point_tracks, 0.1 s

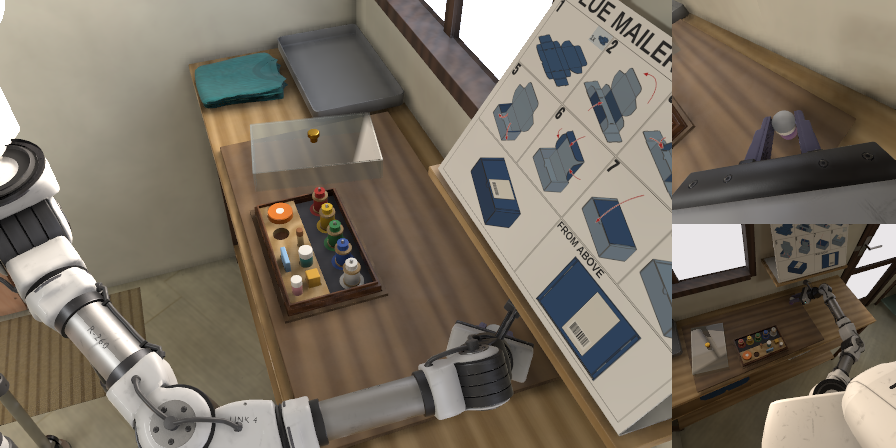R 246 172 957, 32 -6 95, 92 26 -29, 30. Base. Camera 877, -3 -70 -71
0: (487.0, 353.8, 0.843)
1: (477.7, 328.6, 0.964)
2: (509.6, 338.6, 0.949)
base: (0.000, 0.000, 0.000)

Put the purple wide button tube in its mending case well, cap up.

0: (459.6, 331.1, 0.851)
1: (454.8, 309.1, 0.972)
2: (483.6, 318.0, 0.958)
